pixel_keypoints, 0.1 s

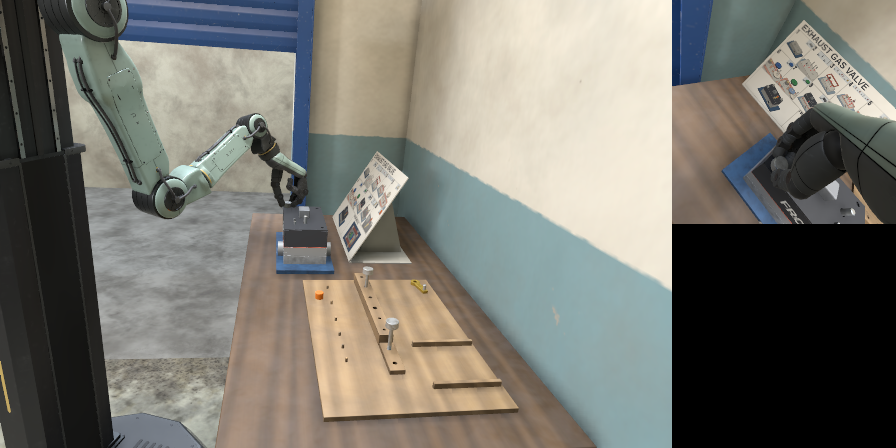R -151 -72 1424, -7 94 32, 90 -8 43, 15, tips 18 37 148, 32 71 150, 8 71 150, -13 51 68. Base. Camera 1343, 7 -94 -32

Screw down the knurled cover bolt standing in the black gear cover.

R453408501448464505454465496t503515495i498492497m500493497r500500500 B500500500
